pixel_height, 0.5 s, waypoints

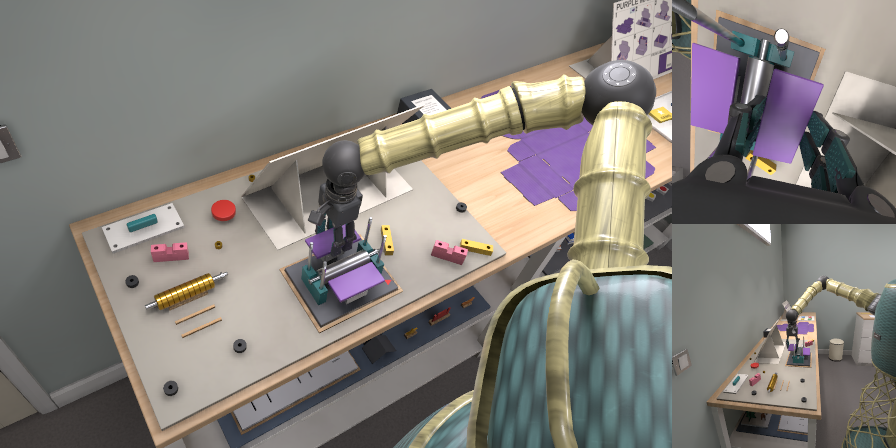R 89 971 745, 0 100 0, -52 0 85, 55. Base. Camera 1097, 8 78 62, 100 -10 0

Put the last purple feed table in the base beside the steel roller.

R333237119500500500488 B500500500
